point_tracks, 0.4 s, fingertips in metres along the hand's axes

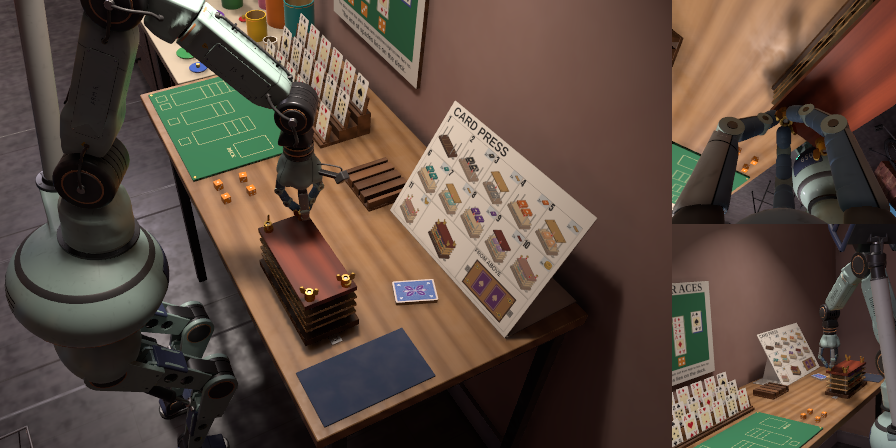R -72 -31 1357, 0 71 71, -77 45 -45, 11, tips 0 -14 146, 16 3 147, -10 5 143. Base. Camera 1079, 0 -71 -71
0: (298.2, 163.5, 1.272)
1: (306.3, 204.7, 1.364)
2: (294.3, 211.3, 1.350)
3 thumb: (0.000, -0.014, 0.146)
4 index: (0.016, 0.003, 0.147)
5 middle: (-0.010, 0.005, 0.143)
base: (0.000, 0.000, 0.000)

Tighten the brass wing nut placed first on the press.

0: (297.9, 164.4, 1.269)
1: (304.5, 207.5, 1.357)
2: (295.5, 210.1, 1.351)
3 thumb: (0.000, -0.005, 0.142)
4 index: (0.001, 0.000, 0.140)
5 middle: (-0.008, 0.005, 0.142)
